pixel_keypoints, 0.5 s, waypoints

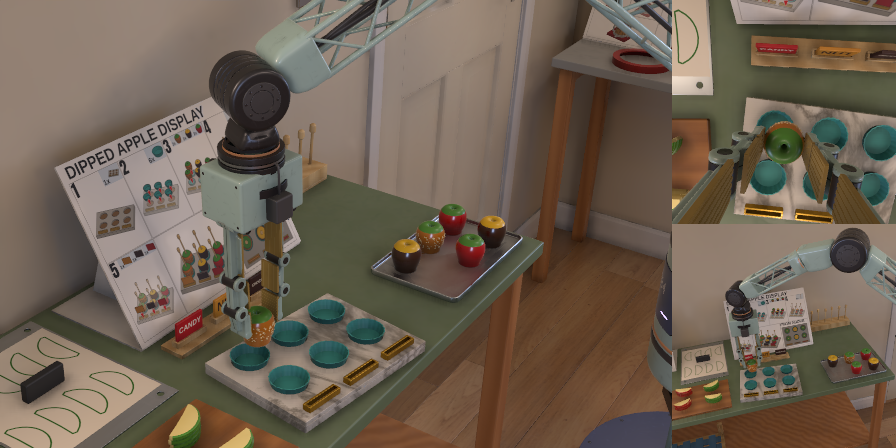R -114 125 1507, -1 88 48, 66 -36 66, 50. Base. Camera 918, 3 -88 -47

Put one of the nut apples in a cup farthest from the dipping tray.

R413531499398652500428626497 B500500500
